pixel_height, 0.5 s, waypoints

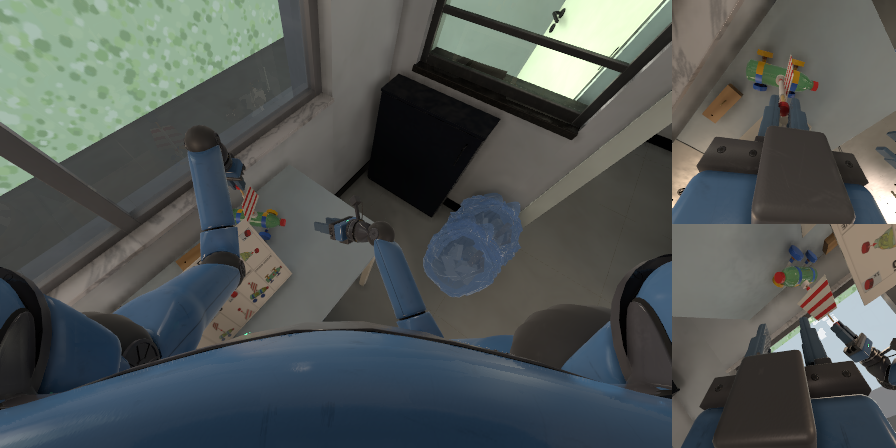R -41 730 396, -73 53 43, -68 -46 -57, 44. L -319 658 502, 2 99 17, 100 0 -9, 16. Base. Camera 941, 0 88 48, 100 0 0

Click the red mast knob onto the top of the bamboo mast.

R323223211501501500500 L236185274500500500484 B500500500
